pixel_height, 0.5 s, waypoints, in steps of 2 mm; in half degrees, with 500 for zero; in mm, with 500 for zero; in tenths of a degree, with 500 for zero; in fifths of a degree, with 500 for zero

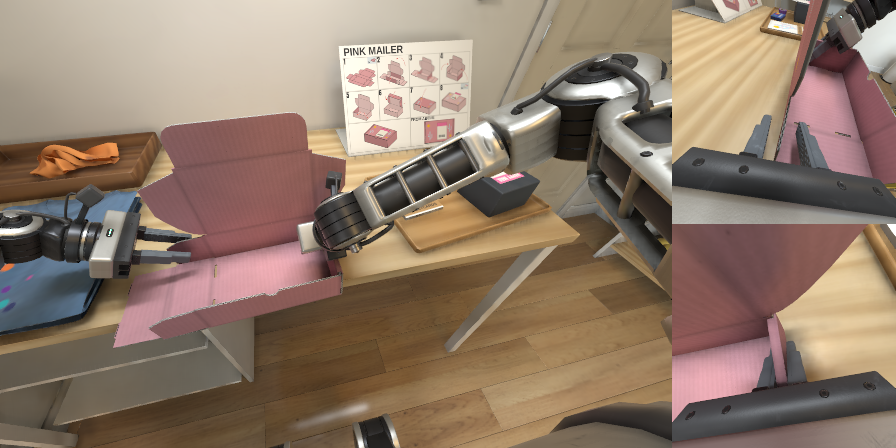R -24 405 348, -16 82 55, 96 0 28, 9. L -289 379 306, 82 50 30, 32 4 -95, 36. Base. Head -13 46. Camera 1229, 0 72 70, 100 0 0

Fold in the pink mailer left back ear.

R324239412500499500491 L179271422499485559496 B500500500
